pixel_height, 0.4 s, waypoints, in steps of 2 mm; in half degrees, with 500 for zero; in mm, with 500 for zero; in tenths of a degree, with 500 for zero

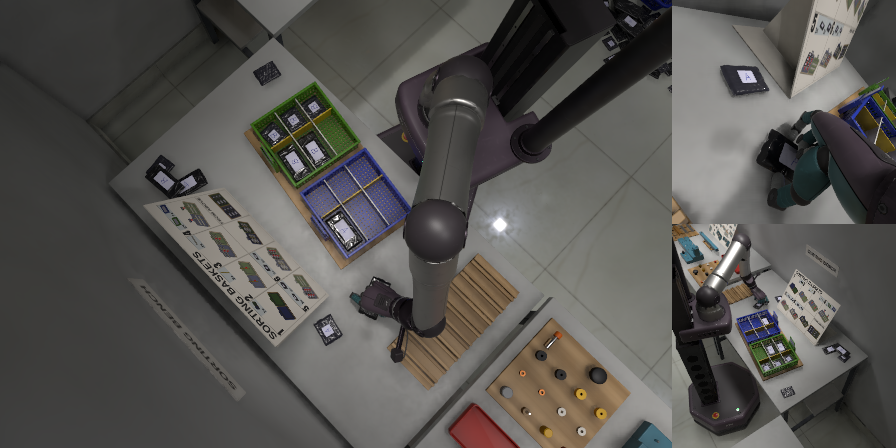R 97 1212 -15, 0 100 0, -91 0 41, 32, tips 16 15 109, 16 78 109, 7 45 63, -10 43 56, -22 41 51. Base. Camera 1972, 0 99 16, 100 0 0

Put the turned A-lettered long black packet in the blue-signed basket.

R373304455495476500485t500511499i501490498m500500500r500500500l500500500 B500500500
